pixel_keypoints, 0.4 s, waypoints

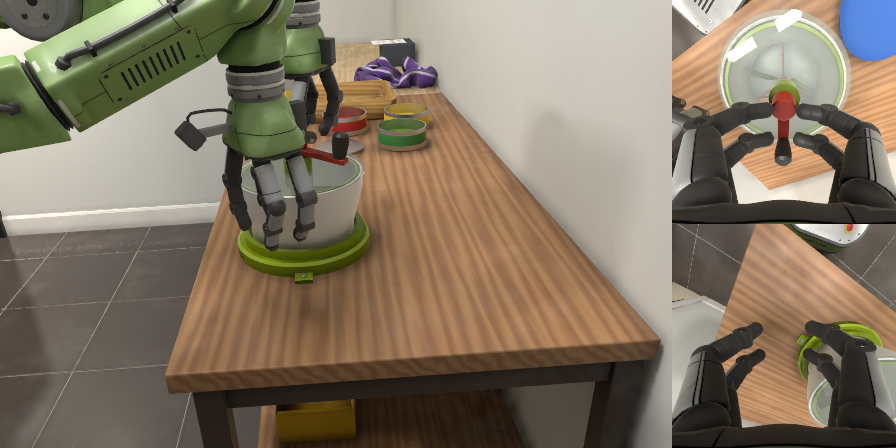R -74 0 671, 5 90 44, -57 -34 75, 46, tips 18 -31 146, 18 31 147, -18 31 147, -18 -32 147. L -41 -116 797, 5 90 44, 45 -42 79, 22, tips 18 19 130, 18 -19 131, -18 -19 131, -18 19 131. Base. Camera 410, -5 -90 -44

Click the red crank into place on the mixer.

R424347500450514498421483503t500499500i500501500m500500500r500500500 L462240501475369496464379507t500495500i500508500m500508500r500492500 B501500500
